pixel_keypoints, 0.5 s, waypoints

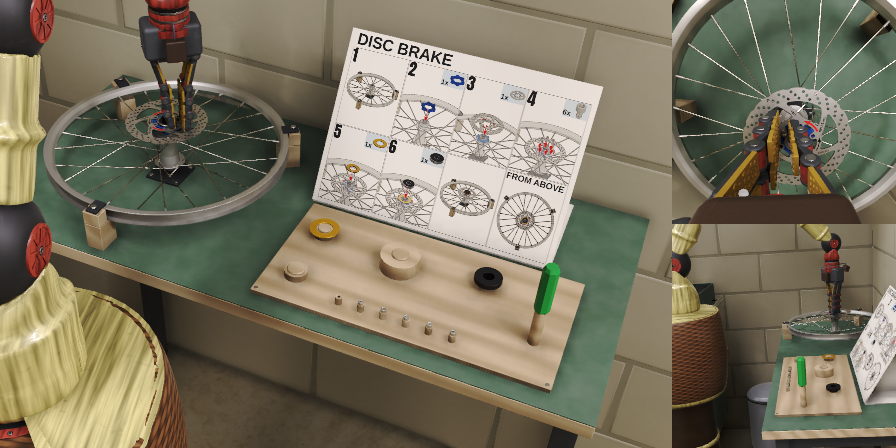R -268 -182 1548, -4 77 63, -95 17 -27, 10. Base. Camera 969, 4 -78 -63

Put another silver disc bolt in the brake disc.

R337230492353323493332328492 B501501500
